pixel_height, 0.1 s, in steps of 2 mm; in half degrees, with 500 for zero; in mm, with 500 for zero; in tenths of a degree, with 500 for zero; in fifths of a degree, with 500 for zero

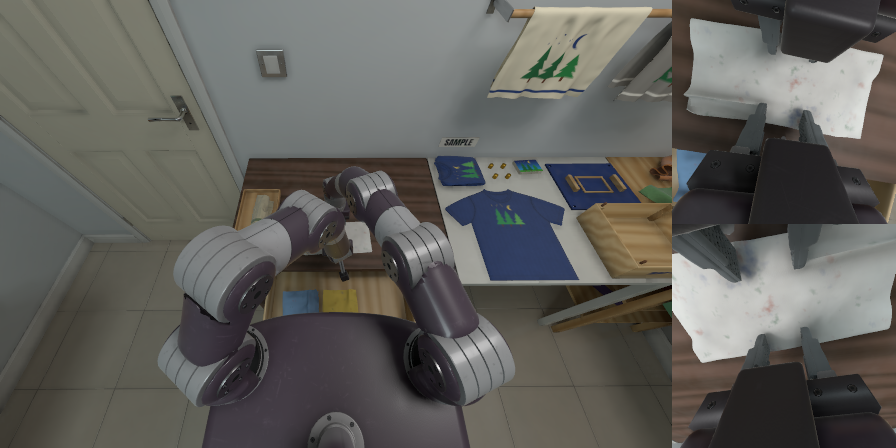R -2 837 530, 0 100 3, -100 0 -5, 44. L 3 833 433, -1 88 48, 100 -1 5, 46. Base. Head 0 57. Camera 1639, 0 84 54, 100 0 0

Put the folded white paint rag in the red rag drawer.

R334224401 L336246402 B500500500
